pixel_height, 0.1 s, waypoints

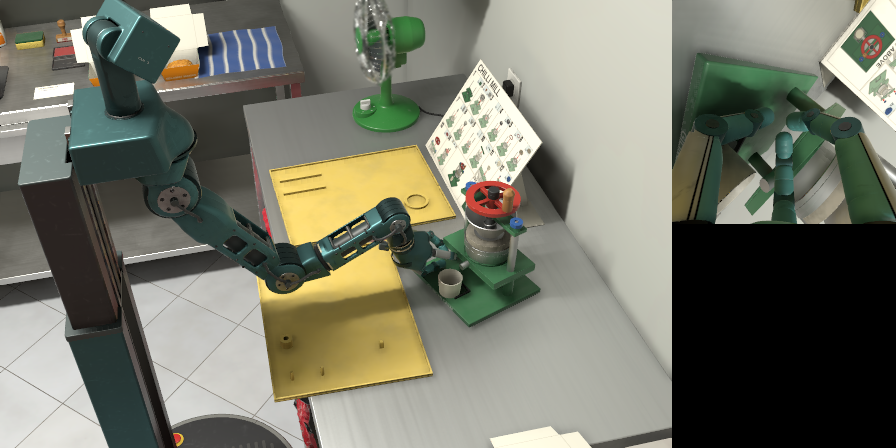R 208 1301 1418, 72 56 40, 50 -83 27, 15, tips 0 -20 152, 10 6 149, -13 8 148. Base. Camera 1356, -3 64 77, 100 4 0

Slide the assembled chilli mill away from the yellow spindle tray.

R447253057500500499519t500499501i514508504m489506506 B500500500
